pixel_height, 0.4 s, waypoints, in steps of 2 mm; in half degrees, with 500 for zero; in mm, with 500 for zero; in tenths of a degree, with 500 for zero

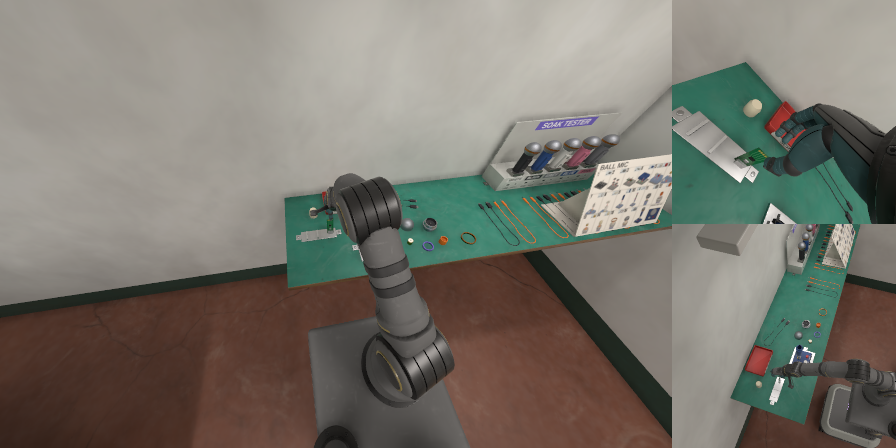R -24 648 577, 0 100 1, -17 -1 98, 32, tips 13 17 105, 20 61 106, 6 61 105. Base. Camera 1557, 0 78 63, 100 0 0

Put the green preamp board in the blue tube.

R329214451502501501483t500509500i500492500m500492500 B500500500
